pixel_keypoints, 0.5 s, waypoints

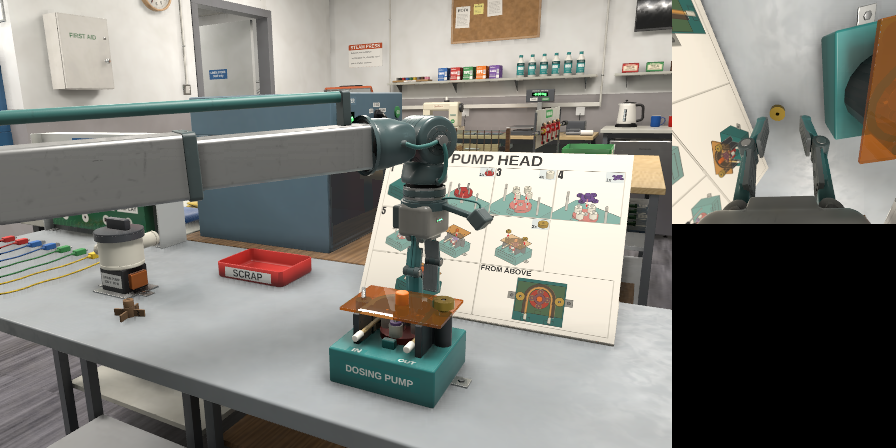R 136 98 829, 3 98 22, -63 19 -76, 40. Base. Camera 1241, -3 -97 -23

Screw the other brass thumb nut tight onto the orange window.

R583527533590625534577645529 B500500500
